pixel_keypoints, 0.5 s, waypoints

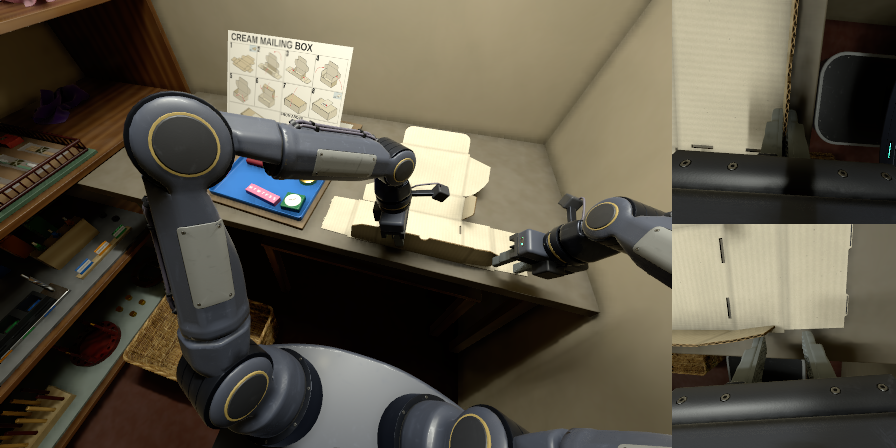R 375 88 564, -13 38 92, 96 29 1, 38. L 150 35 613, 25 65 72, -28 76 -58, 3. Base. Head 16 52. Camera 546, 0 -62 -79

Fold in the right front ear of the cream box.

R686487586635521558658533557 L557470506561527509562519502 E496500
